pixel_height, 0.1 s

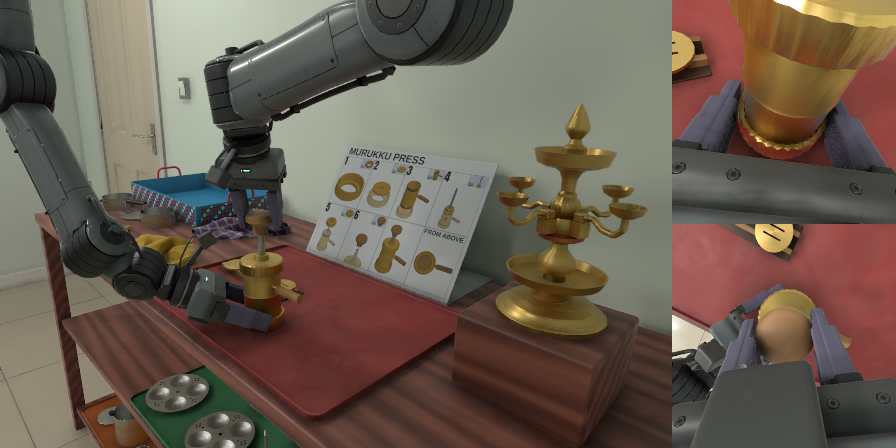R -122 206 735, 5 93 36, 99 0 -15, 46. L -127 373 733, 89 41 21, 24 0 -97, 73. Base. Camera 401, 0 28 96, 100 -1 0

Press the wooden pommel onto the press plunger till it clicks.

R260217196499500500490 L260310028500500500490 B500500500
